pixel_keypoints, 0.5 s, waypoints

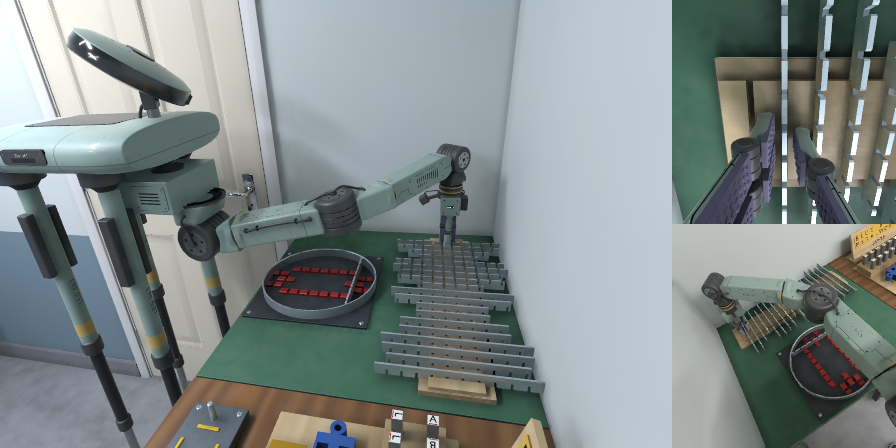R 327 46 1112, 6 91 42, -23 42 -88, 15. Base. Camera 1444, -7 -91 -41

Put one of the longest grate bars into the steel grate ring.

R612466500609520494610525506
